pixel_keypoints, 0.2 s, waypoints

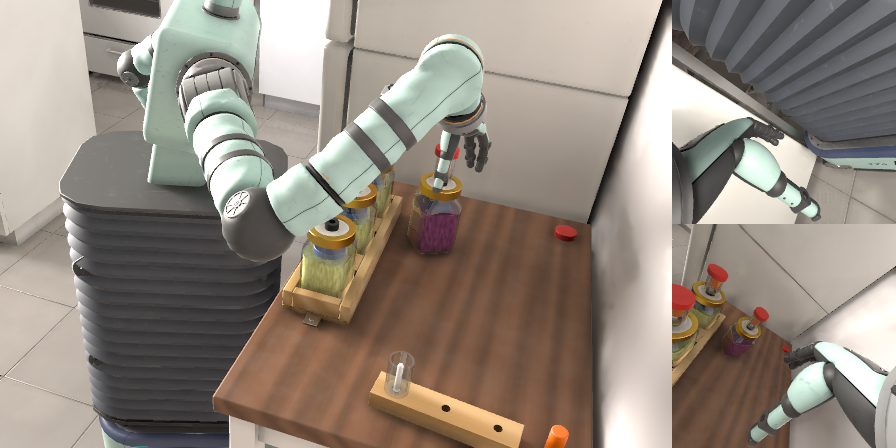R 171 -70 945, -8 83 55, 64 -38 67, 81, tips 12 -11 103, 18 90 104, 4 90 105. L -284 7 1787, -8 83 55, -68 -44 58, 81, tips 13 10 103, 18 -89 104, 3 -89 105. Base. Camera 1521, 8 -83 -55

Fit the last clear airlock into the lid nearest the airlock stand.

R627341487596475494626442484t500513502i500485502m500489500 L393445500 B500500500
